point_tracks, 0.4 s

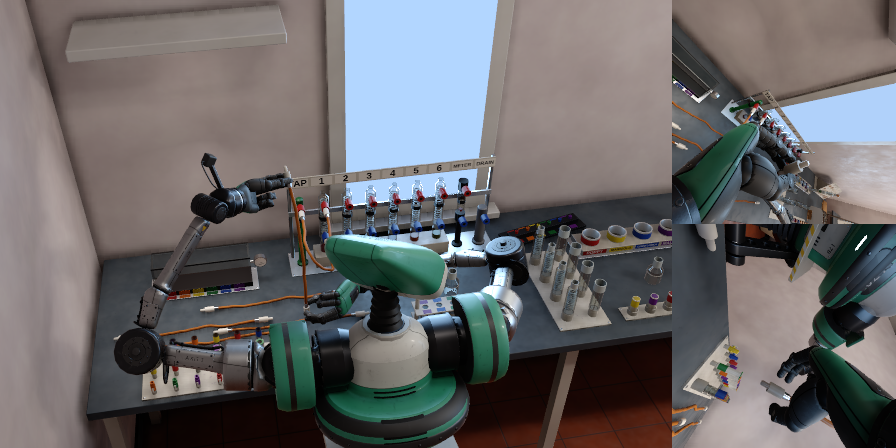R -67 218 1927, -98 15 12, -1 57 -82, 37, tips 15 20 124, 24 73 125, 7 73 125, -10 40 66, -21 39 60. L -120 -101 1750, 94 -25 24, 26 4 -96, 9, tips 13 -30 125, 25 -53 126, 6 -54 125, -10 -43 56, -22 -42 51. Base. Camera 1520, -2 -79 -62
0: (355.0, 301.0, 1.913)
1: (309.5, 300.3, 1.951)
2: (308.7, 315.0, 1.903)
3: (0.015, 0.020, 0.124)
4: (0.024, 0.073, 0.125)
5: (0.007, 0.073, 0.125)
6: (-0.010, 0.040, 0.066)
7: (-0.021, 0.039, 0.060)
10: (233.9, 192.1, 1.721)
11: (284.9, 179.7, 1.736)
12: (282.5, 179.8, 1.764)
13: (0.013, -0.030, 0.125)
14: (0.025, -0.053, 0.126)
15: (0.006, -0.054, 0.125)
16: (-0.010, -0.043, 0.056)
17: (-0.022, -0.042, 0.051)
base: (0.000, 0.000, 0.000)

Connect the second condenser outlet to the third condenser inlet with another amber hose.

0: (355.3, 301.2, 1.915)
1: (309.7, 301.0, 1.949)
2: (309.0, 313.6, 1.907)
3: (0.015, 0.024, 0.124)
4: (0.024, 0.068, 0.125)
5: (0.007, 0.068, 0.125)
6: (-0.010, 0.041, 0.066)
7: (-0.021, 0.040, 0.059)
10: (234.0, 192.1, 1.721)
11: (284.6, 179.7, 1.740)
12: (282.9, 179.8, 1.759)
13: (0.018, -0.056, 0.116)
14: (0.021, -0.040, 0.121)
15: (0.005, -0.044, 0.120)
17: (-0.021, -0.041, 0.052)
